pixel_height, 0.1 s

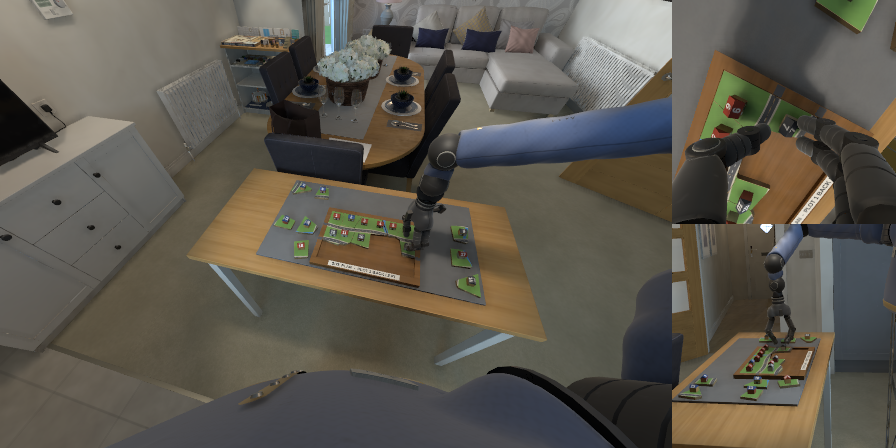R 272 681 487, -2 100 -3, 17 -2 -98, 33, tips 0 -29 177, 15 27 178, -15 27 178. Base. Camera 758, 0 77 64, 100 0 0

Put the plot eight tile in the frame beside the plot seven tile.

R400230087500507500501t500500500i500500500m500501500 B500500500
